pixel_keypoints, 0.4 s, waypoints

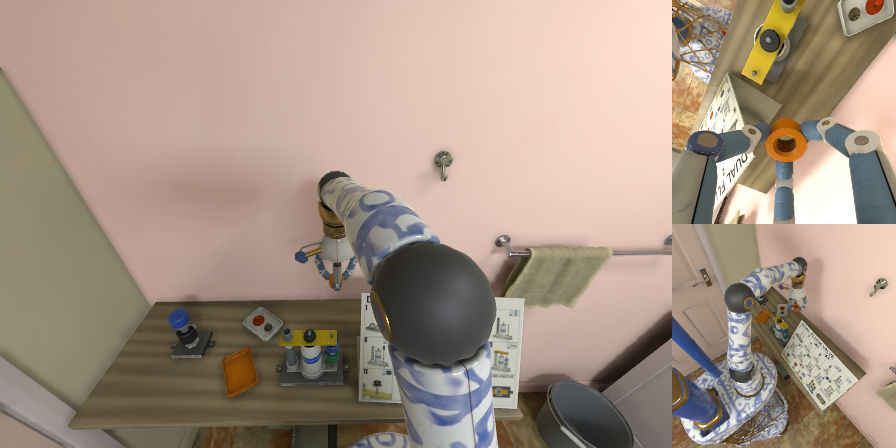R 2 140 638, 1 83 56, -2 -56 83, 32, tips 0 -22 146, 23 13 146, -20 12 146. Base. Camera 775, 0 -83 -55

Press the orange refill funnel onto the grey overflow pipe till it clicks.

R452568446456631460459613443t500517492i477487488m524489487
